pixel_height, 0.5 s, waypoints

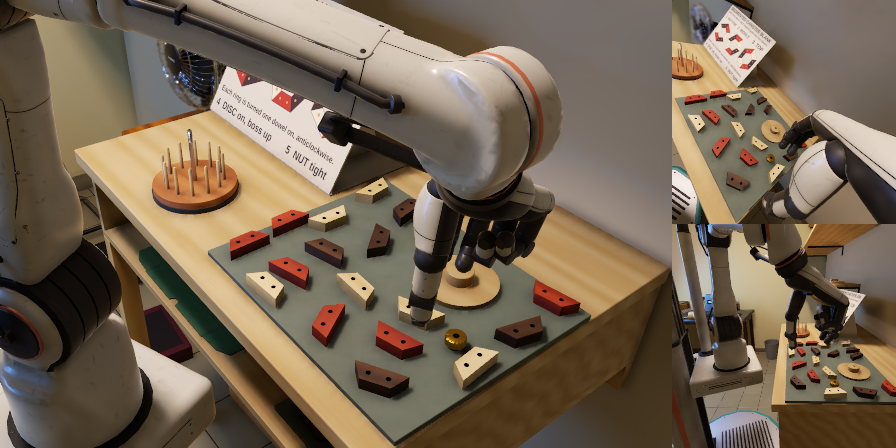R 117 465 569, -10 99 4, 44 0 90, 81, tips 22 15 177, 33 118 178, 9 116 178, -14 57 94, -31 56 85. Base. Camera 661, 1 57 82, 100 -2 0

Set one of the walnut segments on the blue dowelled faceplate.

R399338094503494506465t500519500i500482500m500483500r500500500l500500500
